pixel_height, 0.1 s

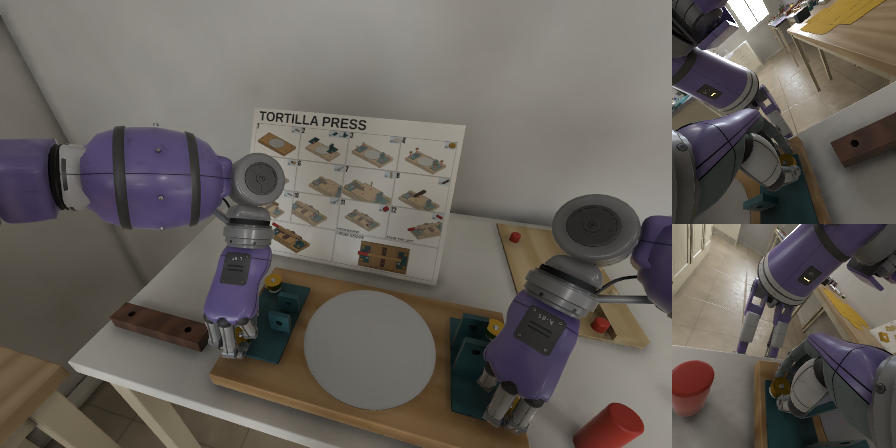R 208 390 168, 0 100 0, -71 0 -70, 18, tips 8 29 123, 25 62 125, 6 63 125, -10 42 56. L -140 390 262, 0 100 0, 14 0 99, 17, tips 23 -30 123, 24 -62 125, 4 -62 124, -10 -43 56. Base. Camera 446, 0 59 81, 100 0 0

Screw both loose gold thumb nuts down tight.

R508403056500514500484t516524492i497489496m499487494r500501499 L239333056500514500485t488479492i498511496m501509496r500501500 B500500500
